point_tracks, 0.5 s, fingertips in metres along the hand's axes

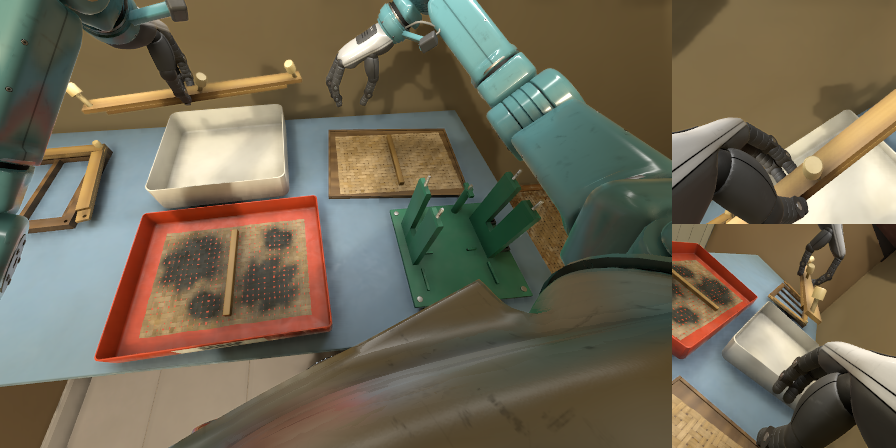R 35 -279 557, -7 53 84, -100 -2 -7, 38, tips 15 20 125, 24 74 126, 6 73 125. L -268 -237 441, 4 48 88, 31 83 -46, 24, tips 15 -27 124, 24 -65 125, 7 -66 125. Base. Head -26 57. Camera 513, 0 -54 -84
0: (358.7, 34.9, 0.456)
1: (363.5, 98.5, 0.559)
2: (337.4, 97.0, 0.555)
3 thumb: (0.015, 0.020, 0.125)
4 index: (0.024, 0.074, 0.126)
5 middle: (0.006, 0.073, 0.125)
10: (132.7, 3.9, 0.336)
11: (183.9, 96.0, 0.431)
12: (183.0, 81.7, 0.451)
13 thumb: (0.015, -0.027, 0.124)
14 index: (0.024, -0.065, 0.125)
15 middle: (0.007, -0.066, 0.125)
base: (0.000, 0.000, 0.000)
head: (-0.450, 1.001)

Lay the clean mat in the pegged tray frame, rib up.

0: (358.7, 35.0, 0.456)
1: (363.5, 98.6, 0.559)
2: (337.3, 97.1, 0.555)
3 thumb: (0.015, 0.019, 0.125)
10: (132.4, 3.6, 0.335)
11: (183.6, 93.3, 0.434)
12: (183.0, 83.8, 0.448)
13 thumb: (0.017, -0.045, 0.119)
14 index: (0.023, -0.056, 0.122)
15 middle: (0.006, -0.058, 0.122)
base: (-0.006, -0.034, 0.013)
